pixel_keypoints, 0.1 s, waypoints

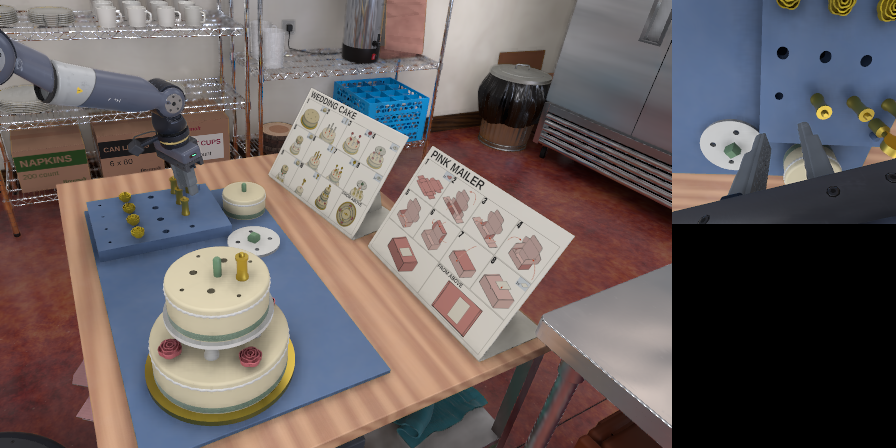R -349 -88 1171, 3 76 65, -77 -39 50, 31. Base. Camera 1502, 9 -84 -53

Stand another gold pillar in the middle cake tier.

R339387555357454553343444551 B500500500
